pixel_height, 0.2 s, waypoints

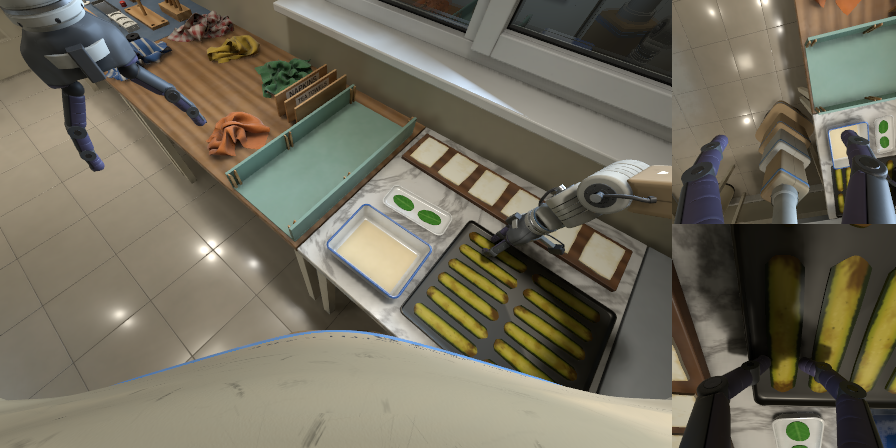R 419 645 305, -13 98 12, -69 0 -72, 31, tips 0 -24 146, 0 24 146. L -270 268 295, 0 100 0, 79 0 61, 126, tips 0 75 146, 0 -74 147. Base. Head 0 60. Camera 665, 0 87 50, 100 0 0

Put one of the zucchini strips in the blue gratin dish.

R490244018500500500493t500504500i500496500 L147137397 E500499
